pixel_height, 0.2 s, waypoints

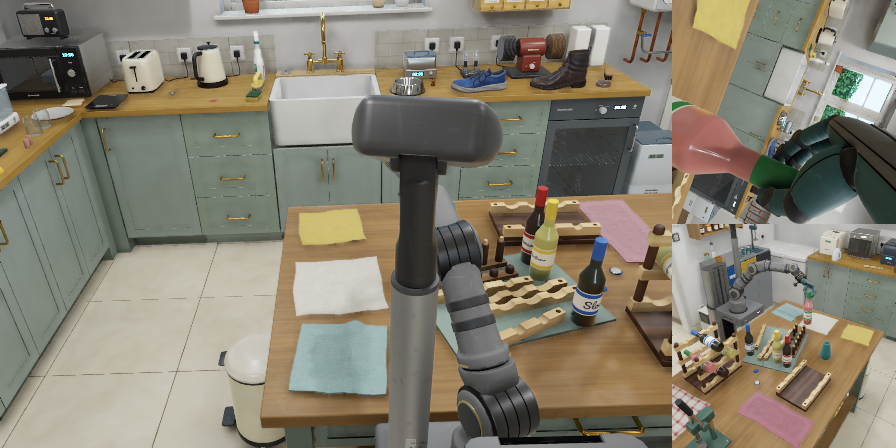R 201 571 1232, 75 50 43, -50 1 87, 18, tips 14 24 104, 20 56 105, 6 53 105. Base. Camera 908, -2 51 86, 100 4 0

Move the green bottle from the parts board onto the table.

R418169308501497500485t501520493i498487496m499493497 B500500500
